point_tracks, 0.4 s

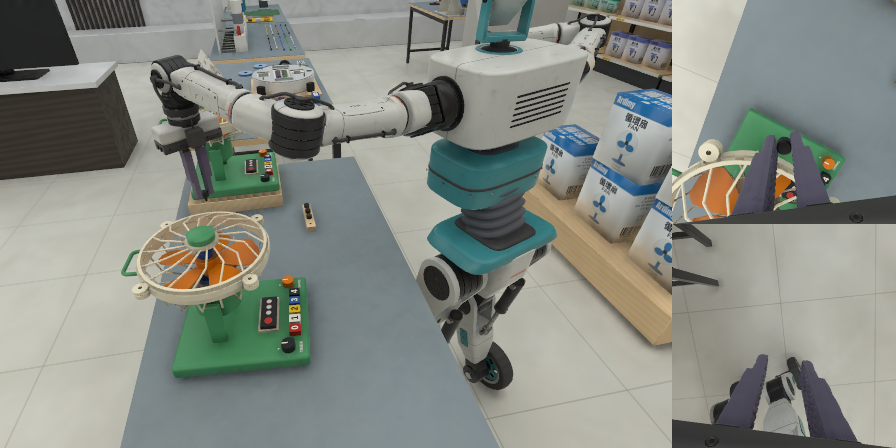R 478 -358 1404, 2 81 58, 100 2 -6, 38. L -305 -78 919, 3 80 59, 74 -42 53, 16. Base. Camera 756, -2 -81 -59
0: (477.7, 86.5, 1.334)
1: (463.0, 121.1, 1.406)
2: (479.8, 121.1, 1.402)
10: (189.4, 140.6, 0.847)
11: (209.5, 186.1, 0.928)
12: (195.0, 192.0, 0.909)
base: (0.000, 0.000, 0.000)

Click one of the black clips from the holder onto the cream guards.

0: (477.6, 86.5, 1.334)
1: (462.9, 121.1, 1.406)
2: (479.7, 121.1, 1.402)
10: (141.3, 143.8, 0.776)
11: (162.9, 194.6, 0.852)
12: (154.2, 198.5, 0.840)
